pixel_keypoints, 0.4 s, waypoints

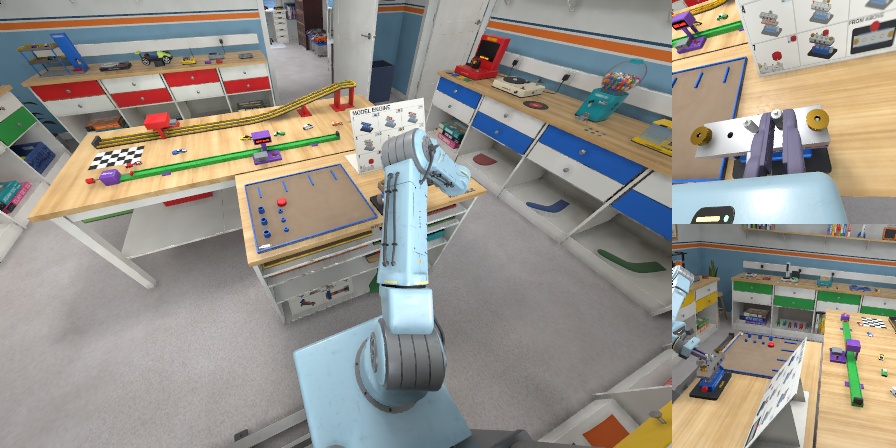R 319 -219 904, -39 -39 83, 91 -31 28, 11. Base. Camera 696, 0 -66 -75

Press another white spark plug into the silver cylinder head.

R598431516574422516577420512 B500500500
